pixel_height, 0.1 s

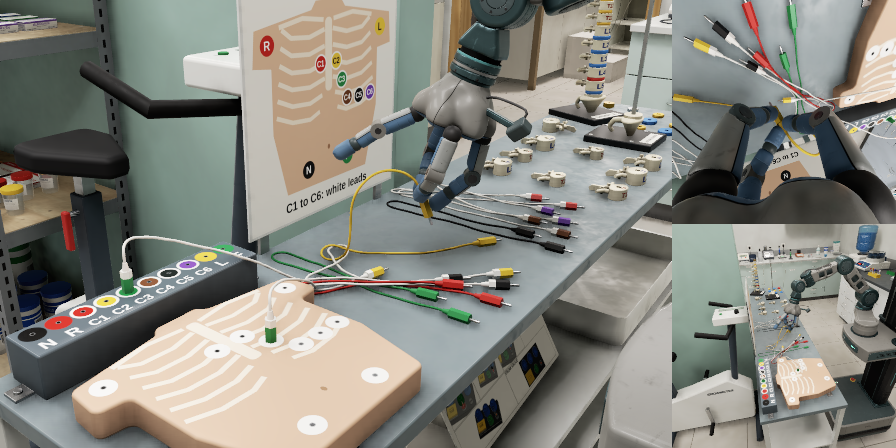R 115 326 898, -34 94 3, -94 -34 8, 124, tips 0 -24 161, 10 0 154, 0 118 143, -10 0 154. Base. Camera 459, 0 39 92, 100 0 0

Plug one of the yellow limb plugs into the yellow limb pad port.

R389192138501513512498t500502499i490500495m500500500r510500495 B500500500
